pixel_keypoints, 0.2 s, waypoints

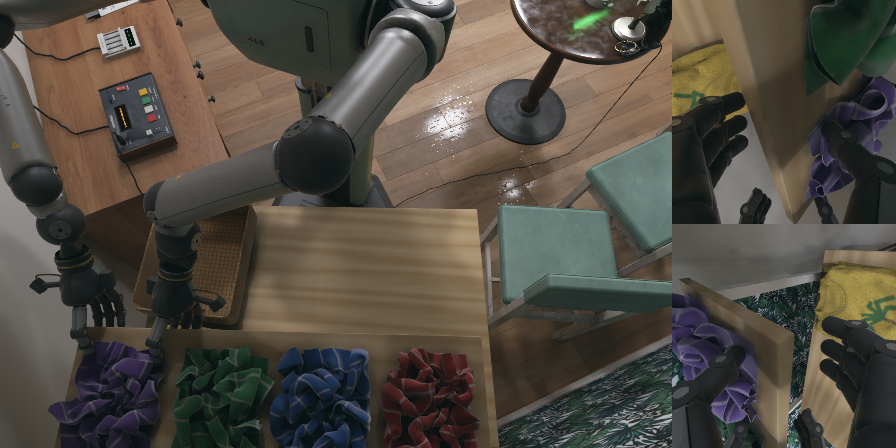R -459 214 904, 10 92 38, -6 -37 93, 71, tips 0 -46 145, 23 42 146, 0 42 147, -23 42 147. L -316 229 893, -19 90 40, -24 35 -91, 70, tips 0 45 145, 23 -43 146, 0 -42 147, -23 -43 147. Base. Camera 2008, -3 -38 -93

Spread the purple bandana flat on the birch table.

R248572506258672509275635503t500503500i500500500m500500500r500500500 L340586507326681517347649500t500493500i500500500m500500500r500500500 B500500500
